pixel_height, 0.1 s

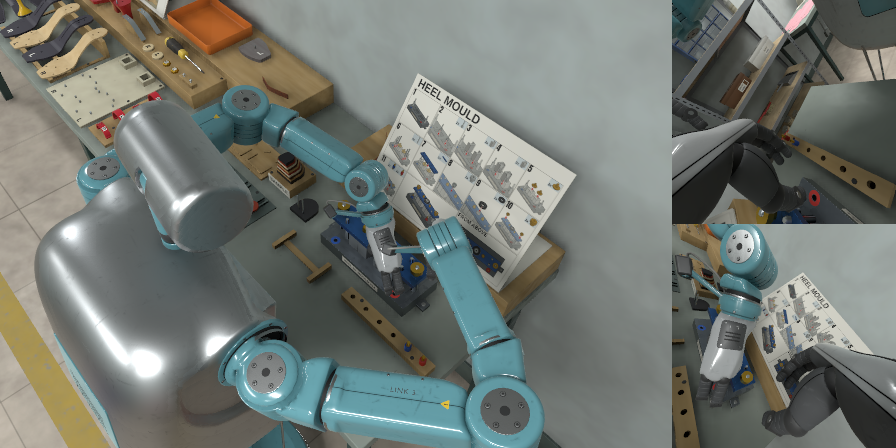R 183 931 660, 0 100 0, 33 0 94, 43, tips 15 18 124, 24 76 125, 7 76 125. L 100 1049 705, 12 99 6, -33 -1 94, 43, tips 16 -18 124, 24 -76 125, 6 -76 125. Base. Camera 1176, 0 78 63, 100 1 0

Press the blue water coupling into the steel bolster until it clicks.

R439263264500467500500t500500500i500500500m500500500 L396297120501482496499t501500500i500500500m500500500
